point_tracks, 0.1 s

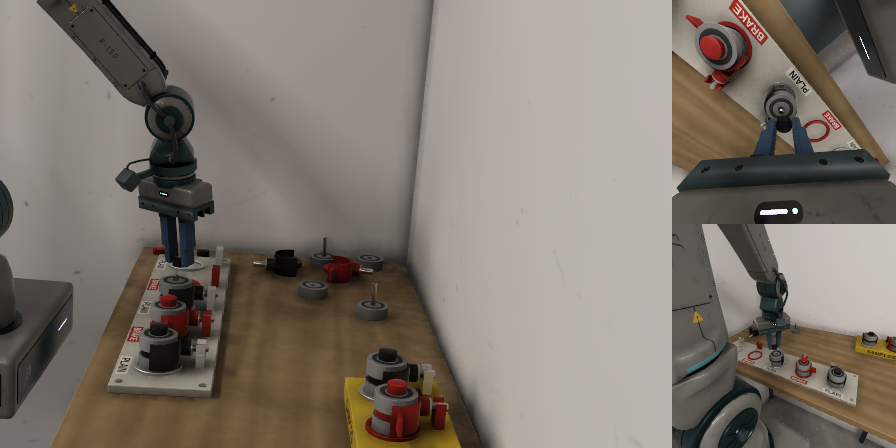R -239 48 1560, 1 94 35, -82 -19 53, 22. Camera 543, 8 -97 -24
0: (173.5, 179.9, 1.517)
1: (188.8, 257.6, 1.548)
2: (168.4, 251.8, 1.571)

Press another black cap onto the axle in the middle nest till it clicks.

0: (173.8, 179.7, 1.518)
1: (183.7, 255.9, 1.555)
2: (174.0, 253.1, 1.565)
